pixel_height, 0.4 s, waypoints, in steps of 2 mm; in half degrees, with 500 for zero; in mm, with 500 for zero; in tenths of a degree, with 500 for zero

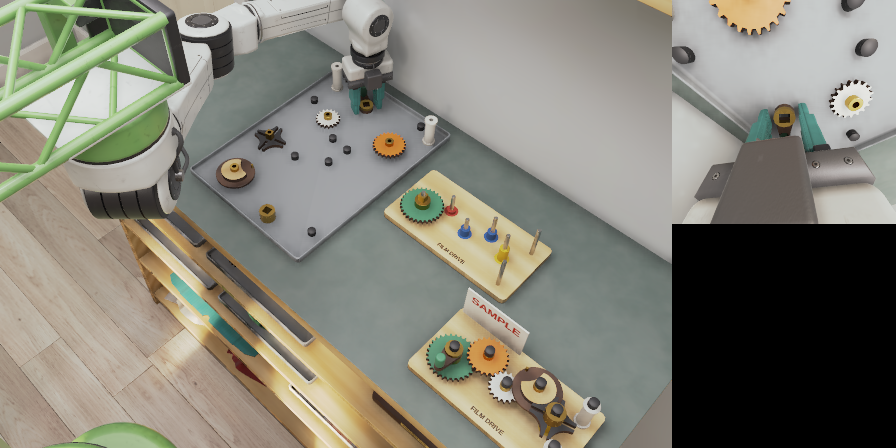R 48 1075 1131, 0 100 -1, -95 0 -31, 41. Base. Camera 1916, -1 80 60, 100 2 0

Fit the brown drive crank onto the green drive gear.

R366104419500500500460 B500500500
